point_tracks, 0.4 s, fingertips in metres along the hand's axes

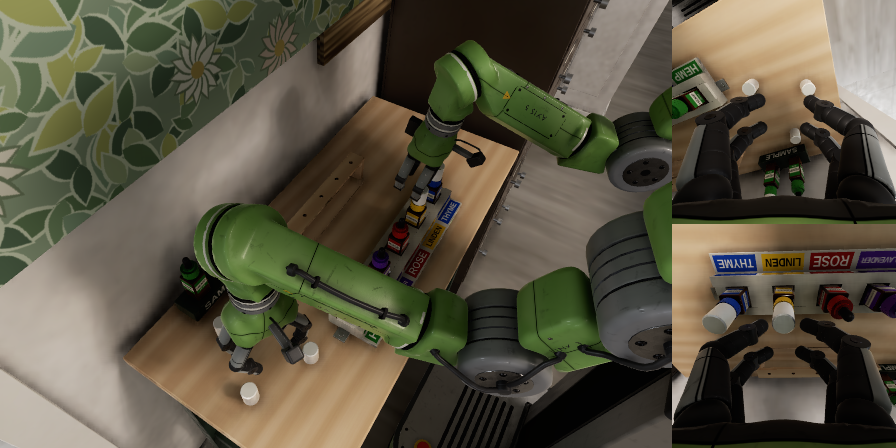R 152 -82 873, -15 55 82, -52 66 -54, 35, tips 18 -25 147, 18 26 146, -18 21 146, -18 -21 146. L -98 176 655, -1 62 78, -82 44 -37, 42, tips 19 29 147, 18 -29 147, -18 -28 146, -18 29 146. Base. Camera 763, 2 -62 -78
0: (434.4, 136.7, 0.774)
1: (419.8, 172.1, 0.887)
2: (407.6, 189.4, 0.858)
3 thumb: (0.018, -0.025, 0.147)
4 index: (0.018, 0.026, 0.146)
5 middle: (-0.018, 0.021, 0.146)
6 ring: (-0.018, -0.021, 0.146)
10: (257.5, 304.5, 0.561)
11: (248.3, 356.4, 0.644)
12: (285.8, 333.3, 0.666)
13 thumb: (0.019, 0.029, 0.147)
14 index: (0.018, -0.029, 0.147)
15 middle: (-0.018, -0.028, 0.146)
16 ring: (-0.018, 0.029, 0.146)
base: (0.000, 0.000, 0.000)

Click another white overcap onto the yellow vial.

0: (420.4, 132.4, 0.758)
1: (415.4, 173.3, 0.867)
2: (402.9, 190.9, 0.837)
3 thumb: (0.018, -0.025, 0.146)
4 index: (0.018, 0.026, 0.147)
5 middle: (-0.018, 0.025, 0.146)
6 ring: (-0.018, -0.024, 0.147)
10: (257.3, 304.5, 0.562)
11: (248.0, 356.5, 0.644)
12: (285.7, 333.3, 0.667)
13 thumb: (0.018, 0.029, 0.147)
15 middle: (-0.018, -0.029, 0.146)
16 ring: (-0.018, 0.028, 0.147)
